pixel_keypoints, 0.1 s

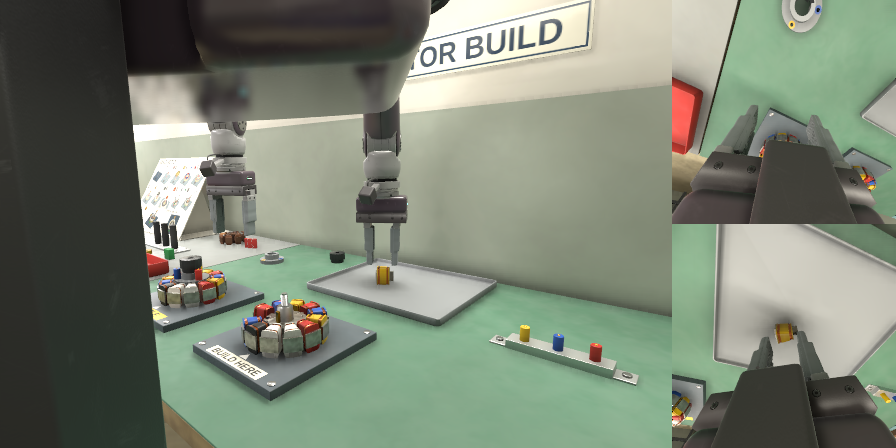R 91 67 783, 2 99 16, 98 1 -22, 37. L -221 9 858, 2 99 17, 91 5 -40, 71. Base. Camera 259, -2 -99 -17

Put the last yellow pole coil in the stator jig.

R546462504532551505560552504 L394422500 B500500500
